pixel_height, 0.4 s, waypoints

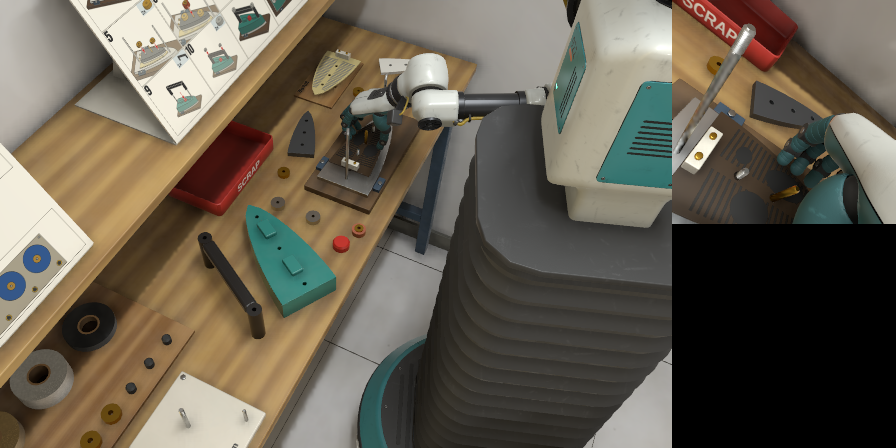R 71 974 978, -2 100 0, -89 -2 45, 55, tips 15 14 124, 21 84 126, 4 83 125, -13 77 121, -28 79 109. Base. Camera 1035, 1 79 61, 100 -1 0

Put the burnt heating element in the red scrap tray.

R366123104500501500485t502523496i500486499m500491498r500500500l500500500 B500500500
